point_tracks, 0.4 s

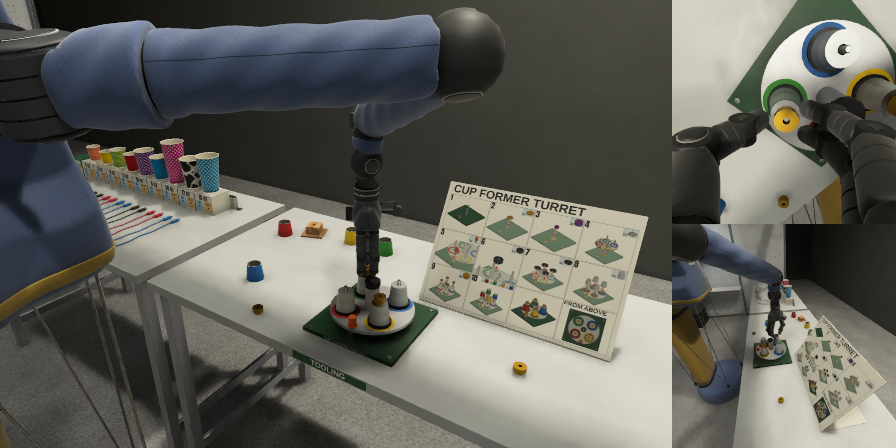R 76 100 1212, 2 92 40, 2 40 -92, 31, tips 0 -28 177, 15 26 178, -15 26 178. Base. Camera 710, -2 -91 -40
0: (365.3, 218.7, 1.165)
1: (364.4, 257.9, 1.236)
2: (365.9, 267.6, 1.189)
3: (0.000, -0.028, 0.177)
4: (0.015, 0.026, 0.178)
5: (-0.015, 0.026, 0.178)
base: (0.000, 0.000, 0.000)

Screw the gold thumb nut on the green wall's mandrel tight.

0: (364.7, 219.4, 1.165)
1: (356.5, 260.2, 1.228)
2: (372.5, 266.6, 1.196)
5: (-0.015, 0.027, 0.178)
